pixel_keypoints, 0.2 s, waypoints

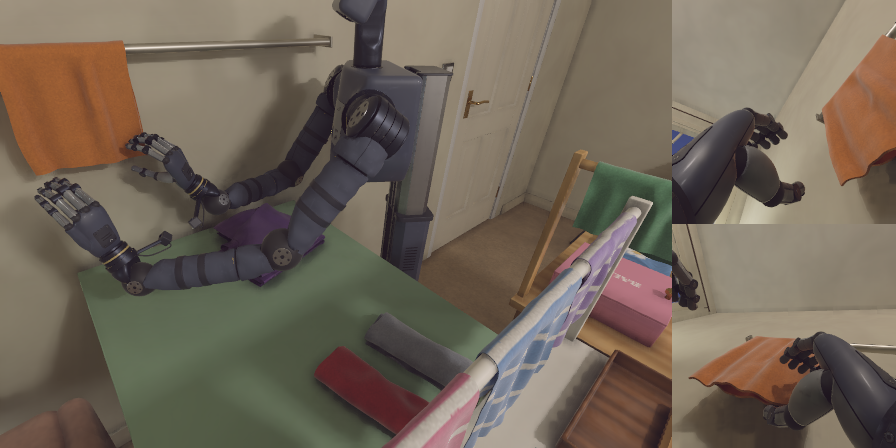R -486 -161 846, -95 -25 -18, 29 -61 -74, 60, tips 15 9 124, 21 84 125, 4 84 125, -13 85 122, -27 87 109. L -549 -54 703, -85 -52 7, -31 60 74, 62, tips 15 -9 124, 21 -85 125, 4 -85 125, -12 -85 122, -27 -87 109. Base. Camera 1441, 3 -85 -53

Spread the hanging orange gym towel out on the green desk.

R350418509303417514299376508t500500500i500500500m500500500r500500500l500499500 L275501513234472511223436518t500500500i500500500m500500500r500499500 B500500501
